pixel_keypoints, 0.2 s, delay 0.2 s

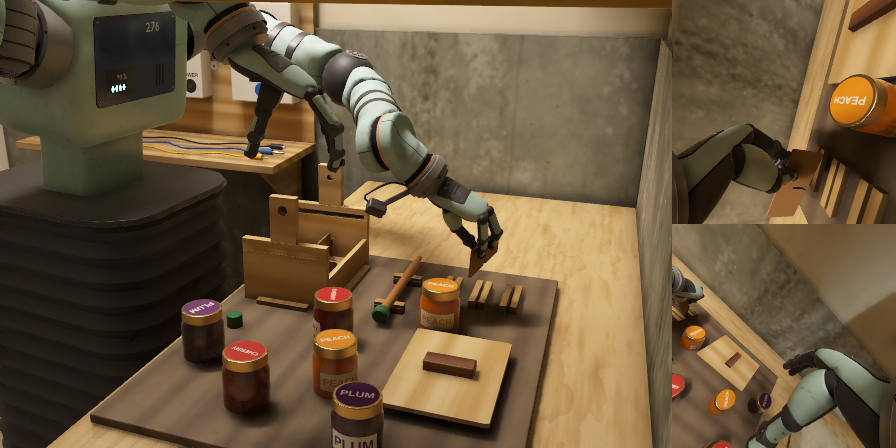R -45 -73 742, 0 94 33, 90 14 -40, 81, tips 13 -10 103, 20 89 104, 5 90 105. L 203 33 1017, 34 73 59, -82 -7 56, 0, tips 13 -35 103, 21 -44 106, 5 -45 104. Base. Camera 1272, 0 -94 -33

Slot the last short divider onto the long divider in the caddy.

R453218500t500500500i500500500m499500500 L578409529603507517613510513t507465475i493522488m498517488 B500500500
